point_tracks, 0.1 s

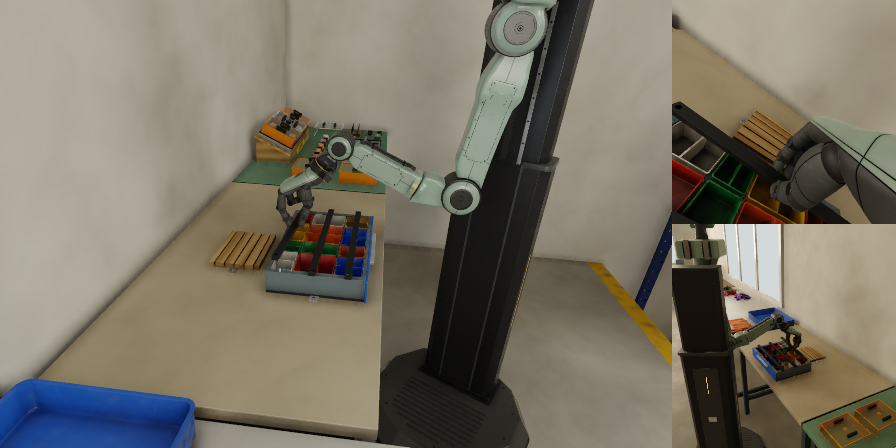R -121 -12 1252, -5 90 44, -98 -12 14, 13, tips 19 36 149, 31 68 150, 8 68 150, -13 52 67. Base. Camera 653, 4 -90 -43
0: (293.7, 180.3, 1.200)
1: (298.9, 219.7, 1.250)
2: (288.0, 218.3, 1.255)
3: (0.019, 0.036, 0.149)
4: (0.031, 0.068, 0.150)
5: (0.008, 0.068, 0.150)
6: (-0.013, 0.052, 0.067)
base: (0.000, 0.000, 0.000)

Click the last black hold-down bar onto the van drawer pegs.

0: (292.8, 181.3, 1.193)
1: (296.2, 220.7, 1.243)
2: (289.3, 220.1, 1.245)
3: (0.021, 0.054, 0.145)
4: (0.030, 0.061, 0.148)
5: (0.008, 0.060, 0.146)
